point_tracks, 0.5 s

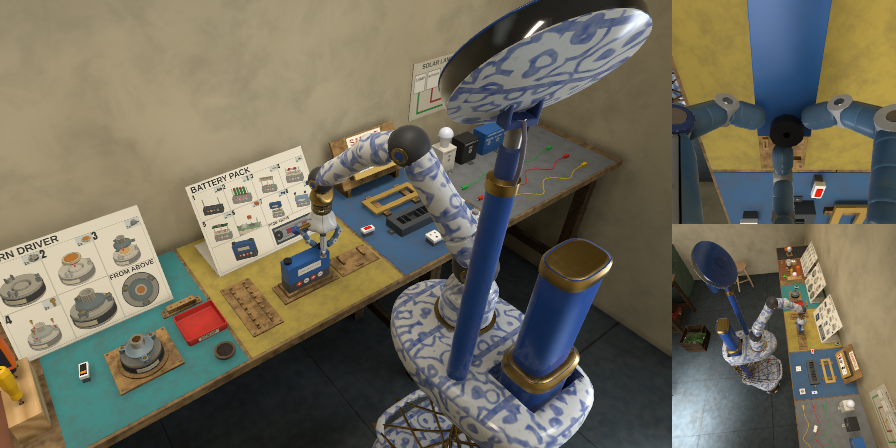R -43 75 1550, -1 78 63, -11 -62 77, 32, tips 0 -25 132, 21 12 132, -21 11 132. Base. Camera 1138, 0 -78 -62
0: (320.6, 216.7, 1.475)
1: (321.7, 253.6, 1.529)
2: (320.1, 242.2, 1.570)
3: (0.000, -0.025, 0.132)
4: (0.021, 0.012, 0.132)
5: (-0.021, 0.011, 0.132)
base: (0.000, 0.000, 0.000)

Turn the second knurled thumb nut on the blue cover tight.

0: (320.3, 216.3, 1.475)
1: (328.9, 249.3, 1.543)
2: (312.3, 245.9, 1.555)
3: (0.000, -0.025, 0.133)
4: (0.021, 0.012, 0.133)
5: (-0.021, 0.012, 0.132)
